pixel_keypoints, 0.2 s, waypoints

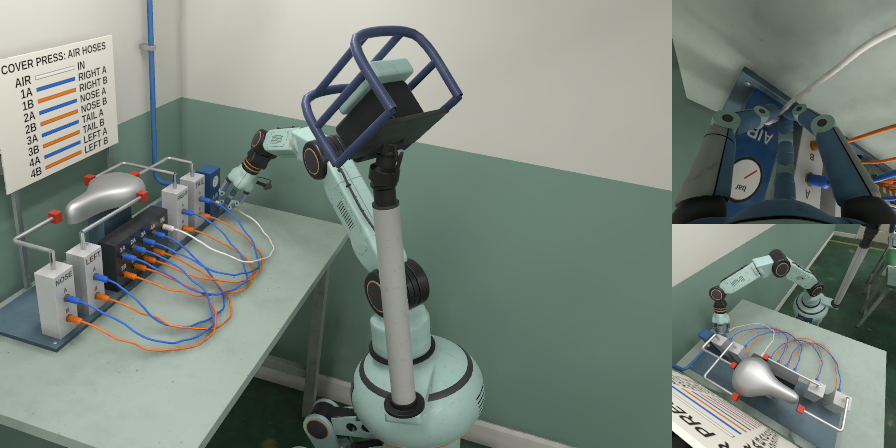R -350 -64 1997, -57 70 42, -14 43 -89, 3, tips 0 -16 145, 8 2 149, -3 4 147. Base. Camera 919, 10 -89 -44

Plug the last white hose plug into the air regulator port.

R407428500388467498386471502t500503499i487496493m508493494 B500500500
